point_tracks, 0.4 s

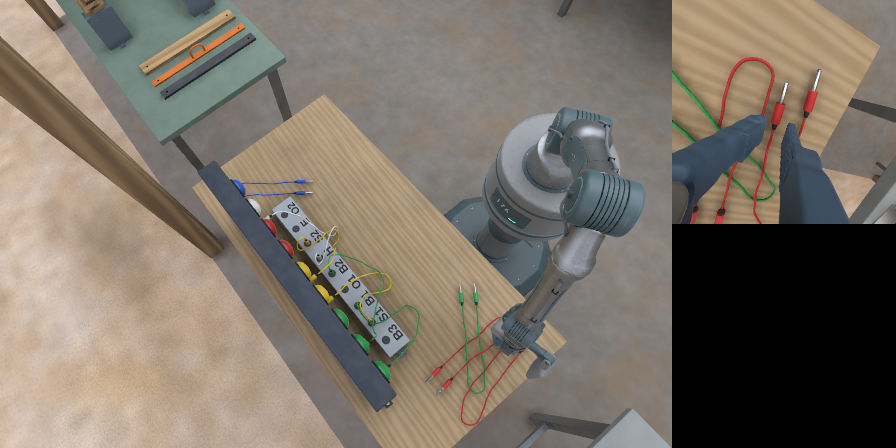R 502 362 1250, 21 46 86, 66 58 -47, 24. Base. Camera 1382, -9 -35 -93
0: (514.1, 338.0, 1.147)
1: (501.6, 342.3, 1.261)
2: (514.5, 353.2, 1.240)
base: (0.000, 0.000, 0.000)

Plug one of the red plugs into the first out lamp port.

0: (513.7, 337.8, 1.149)
1: (501.2, 342.2, 1.263)
2: (514.0, 353.1, 1.242)
